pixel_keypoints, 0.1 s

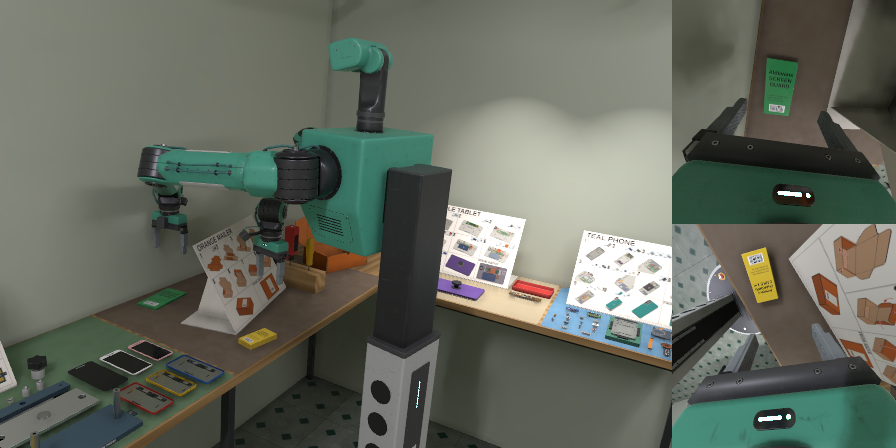R -203 161 1713, -6 96 27, -73 -23 64, 80. L -562 79 1892, -7 96 27, 90 17 -39, 105. Base. Camera 801, 7 -96 -26

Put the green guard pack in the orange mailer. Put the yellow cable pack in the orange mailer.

R431550489440613489419598489 L331506503346562504317551503 B500500500
